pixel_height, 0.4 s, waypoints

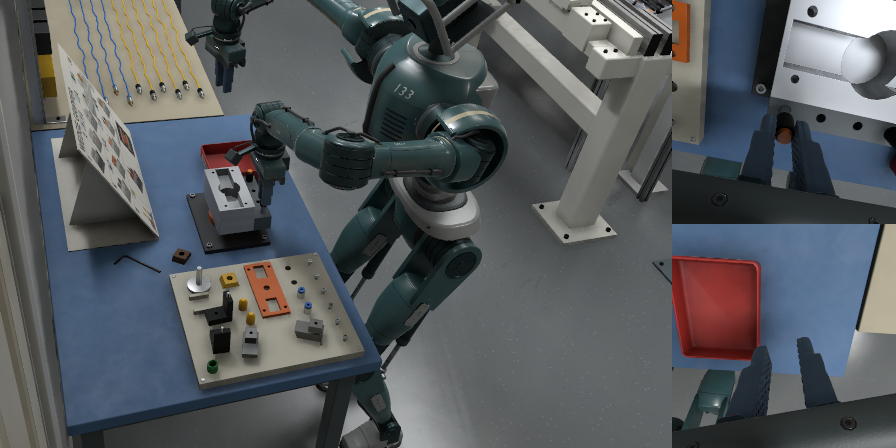R -145 991 1641, -1 100 -1, -60 0 80, 24. L -14 1061 1308, 1 100 0, -34 0 94, 15. Base. Camera 1155, 9 65 76, 99 -13 0

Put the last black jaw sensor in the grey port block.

L263199084500500500485 B500500500
